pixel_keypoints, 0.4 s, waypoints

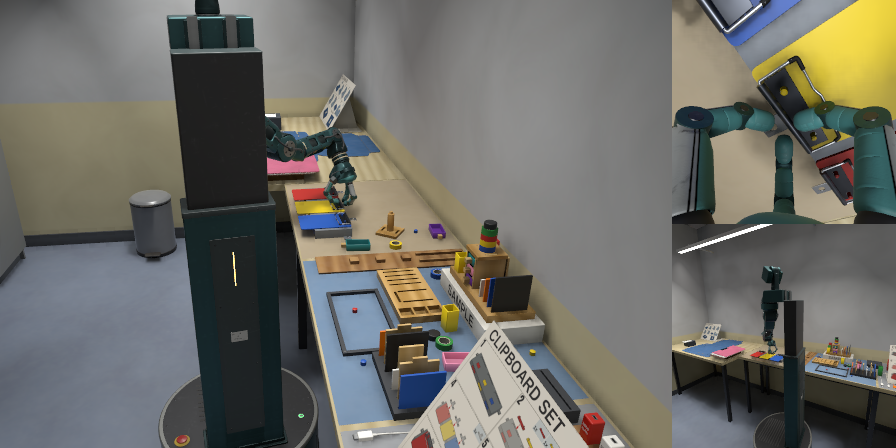R 24 -73 1995, -1 92 39, -62 -32 72, 21, tips 0 -19 136, 17 10 136, -16 9 136. Base. Camera 1569, 1 -92 -40

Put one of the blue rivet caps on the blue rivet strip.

R506420499510470496500464502t500490500i508505500m490505500 B500500500
